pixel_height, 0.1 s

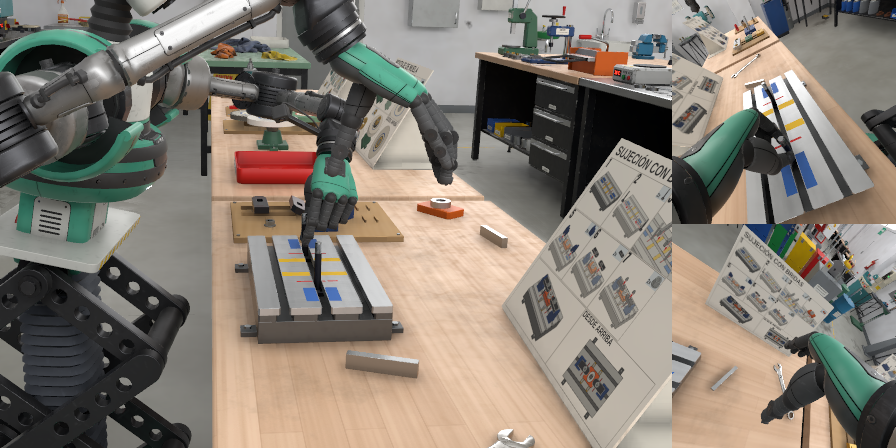R 62 179 861, 0 100 1, 100 0 1, 96, tips 15 -12 123, 21 106 124, 4 106 125, -13 107 122, -28 104 102. L -33 377 1249, -27 96 -6, -17 1 98, 0, tips 16 -37 125, 17 -57 125, 6 -45 63, -10 -43 56, -22 -41 51. Base. Camera 437, 1 27 96, 100 -4 0

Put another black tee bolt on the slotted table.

R386167258500500500500 L306238061500500500500t503488496i502510496m500500500r500500500l500500500
